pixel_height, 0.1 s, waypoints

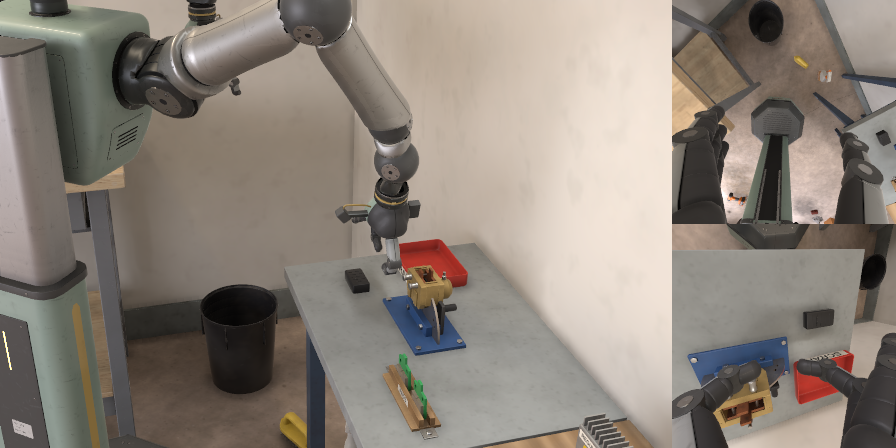R 93 788 1396, -7 96 26, -25 -27 93, 36, tips 0 -33 130, 23 102 129, 0 21 130, -23 102 129. L -284 595 1840, 0 100 0, 92 0 -40, 126, tips 0 76 145, 23 -74 147, 0 -74 147, -23 -74 147. Base. Camera 912, 0 46 89, 100 -1 0

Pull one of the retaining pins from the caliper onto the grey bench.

R391264134510500503486t500511499i500501499m500496500r500501499 L206083317500500500500 B500500500
